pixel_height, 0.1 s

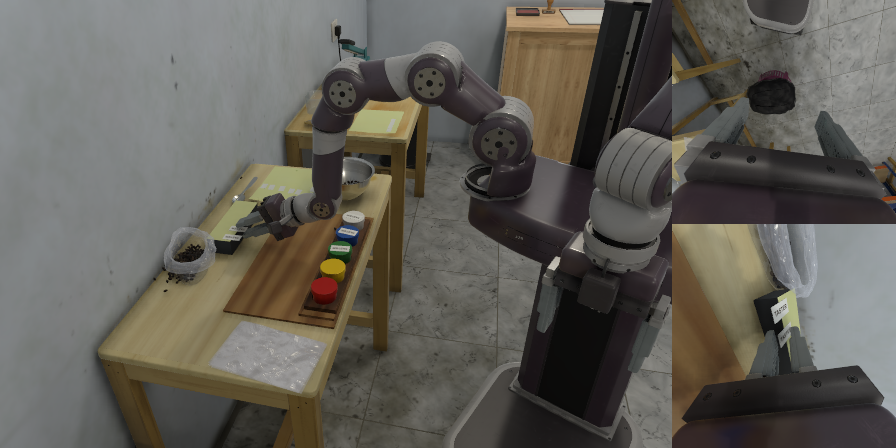R -244 708 1064, -88 43 23, -41 -90 10, 20. L 280 475 456, 0 100 0, 77 0 -63, 94. Base. Camera 755, -2 55 83, 100 4 0

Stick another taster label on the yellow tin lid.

R244226048 L589336280 B500500500
